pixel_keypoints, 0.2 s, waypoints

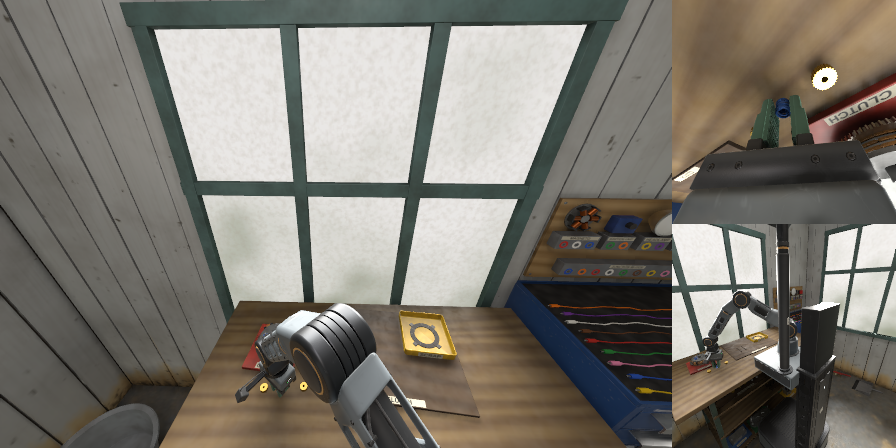R -167 487 674, -1 89 46, -80 -28 53, 17. Base. Camera 771, 0 -89 -46

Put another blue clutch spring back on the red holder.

R437681510446723513440715504 B500500500
